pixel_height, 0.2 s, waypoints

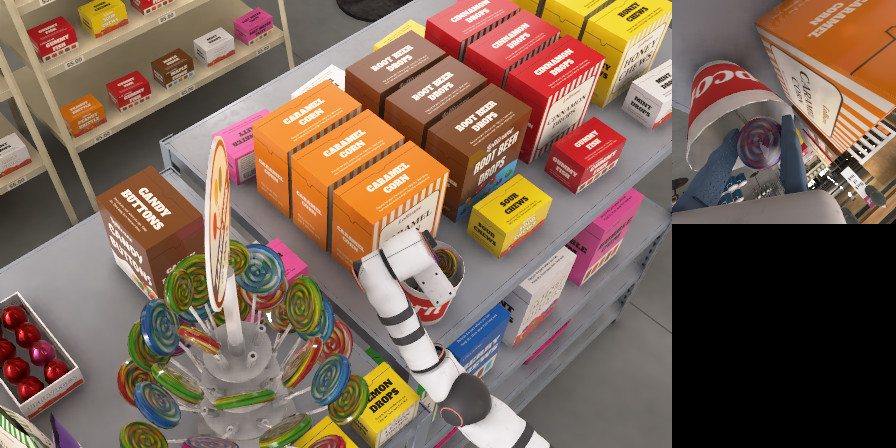R 166 1136 861, 15 77 62, -58 -43 69, 56. Camera 1282, 2 78 63, 100 -2 0

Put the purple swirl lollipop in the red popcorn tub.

R413249147500500500510
